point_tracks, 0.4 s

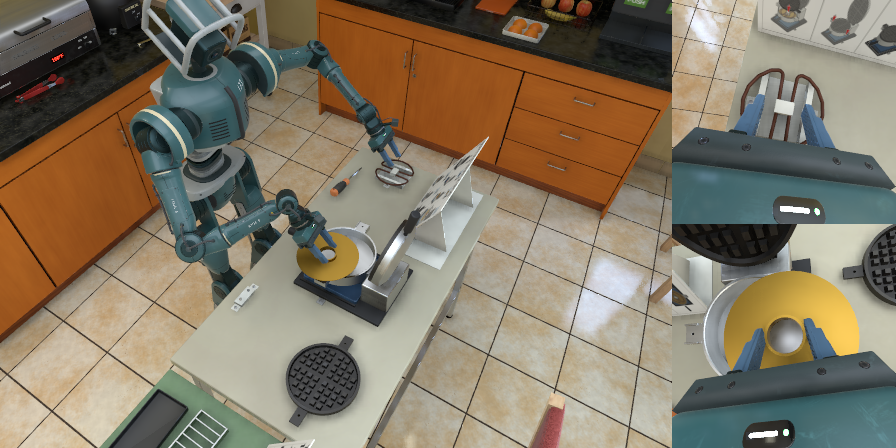R -25 85 1542, 55 71 43, -40 68 -62, 54. L 224 -252 1963, 54 75 38, -51 65 -56, 52. Base. Camera 1358, 1 -68 -74
0: (303.9, 222.9, 1.491)
1: (331.8, 242.5, 1.565)
2: (321.8, 259.9, 1.519)
10: (377.2, 132.3, 1.917)
11: (388.6, 163.3, 1.943)
12: (397.0, 152.5, 1.984)
base: (0.000, 0.000, 0.000)

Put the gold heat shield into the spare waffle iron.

0: (318.3, 216.4, 1.527)
1: (344.4, 235.2, 1.602)
2: (337.8, 250.4, 1.561)
10: (377.1, 132.4, 1.918)
11: (388.5, 163.4, 1.943)
12: (396.9, 152.6, 1.984)
